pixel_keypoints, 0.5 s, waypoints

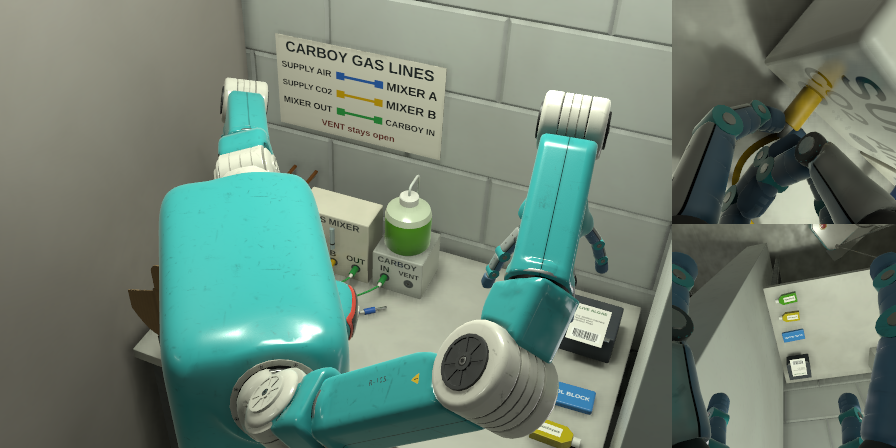R 258 60 1060, 1 78 63, -17 -62 77, 126, tips 0 -73 123, 72 0 123, 0 72 123, -72 0 123. L -196 58 2133, 21 39 89, 36 -88 30, 0, tips 0 -23 79, 8 0 120, 0 6 97, -8 0 120. Base. Camera 1426, -2 -78 -63

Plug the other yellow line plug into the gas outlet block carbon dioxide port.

R722453502730630502688513502 L405507499422528499419539499t500500506i485500490m500508487r515500491 B500500500
